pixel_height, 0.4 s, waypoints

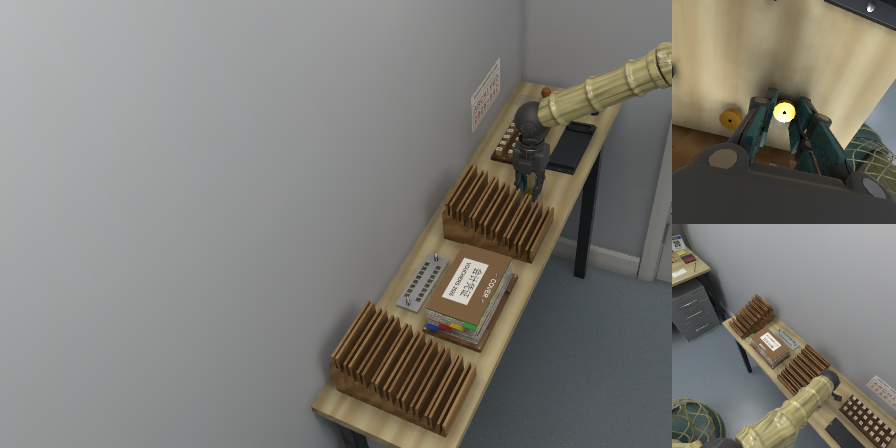R 300 1296 1361, -1 100 0, 86 1 -51, 26. Base. Camera 1317, -12 70 71, 99 17 0

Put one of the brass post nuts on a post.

R529185032500500500487 B500500500
